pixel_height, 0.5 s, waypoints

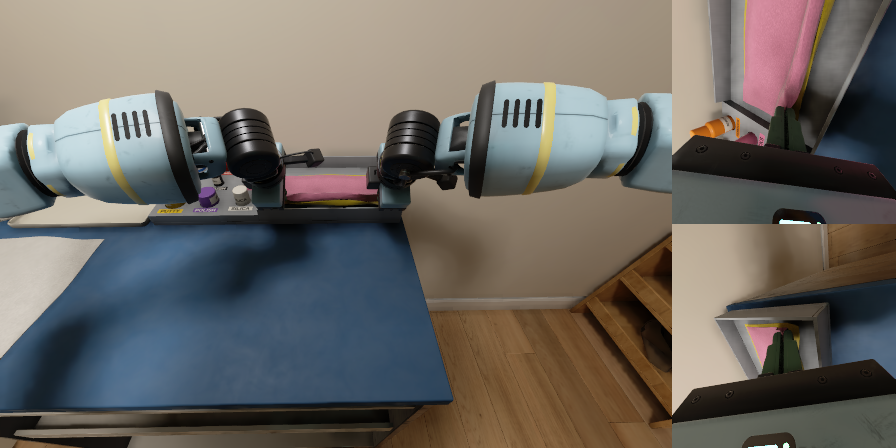R 100 346 436, 0 83 55, 0 55 -83, 2. L -118 346 436, 0 84 54, 1 54 -84, 2. Base. Head 0 45. Camera 389, 0 71 71, 100 0 0

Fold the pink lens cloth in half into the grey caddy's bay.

R382194042500500500516 L280194042500500500516
